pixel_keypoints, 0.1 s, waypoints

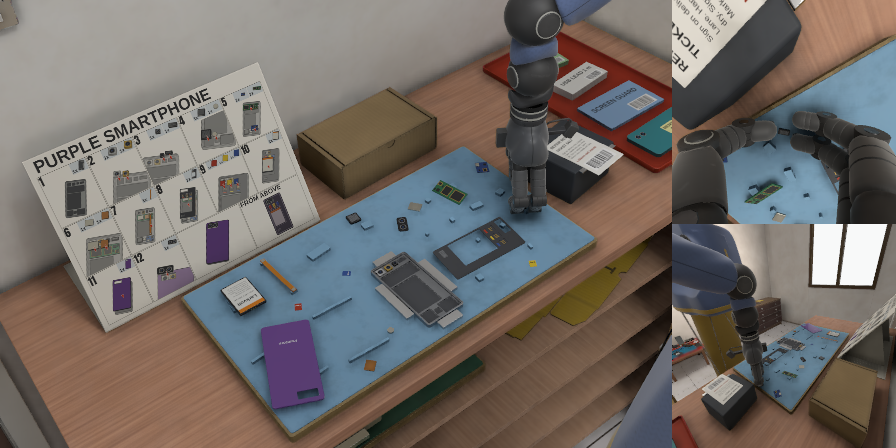R 328 -48 1494, 8 72 69, 2 69 -73, 17, tips 0 -20 158, 15 19 160, -15 19 160. Camera 1034, -8 -73 -68

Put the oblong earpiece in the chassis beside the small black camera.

R687379500681452497683465504t500507500i500491500m500491500
